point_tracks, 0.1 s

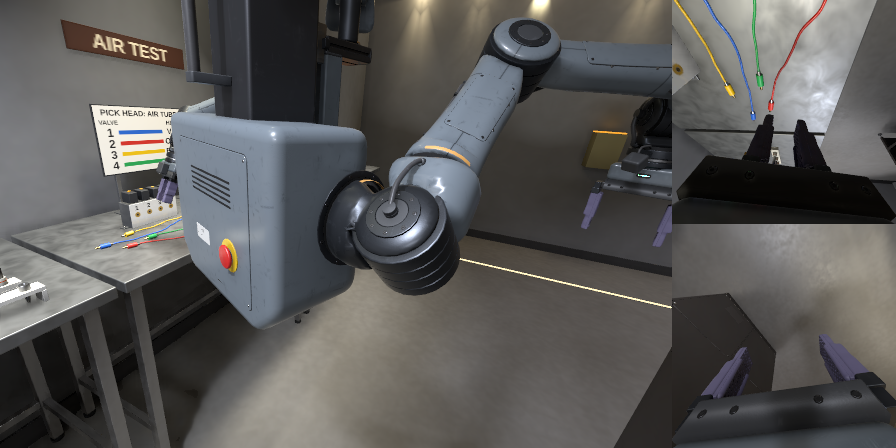R 548 12 576, -7 94 35, -68 -30 67, 94. L -581 -87 1015, -31 95 0, 80 26 -55, 30. Base. Camera 470, 7 -94 -35
0: (646.4, 166.8, 0.535)
1: (661.4, 239.0, 0.538)
2: (583.1, 220.5, 0.615)
10: (174.5, 163.7, 1.015)
11: (167.3, 199.0, 1.001)
12: (160.2, 195.9, 1.029)
base: (0.000, 0.000, 0.000)

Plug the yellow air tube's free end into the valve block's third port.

0: (646.1, 166.9, 0.535)
1: (661.0, 239.2, 0.538)
2: (582.8, 220.6, 0.615)
10: (168.5, 165.0, 1.020)
11: (162.1, 200.3, 1.007)
12: (154.4, 197.0, 1.035)
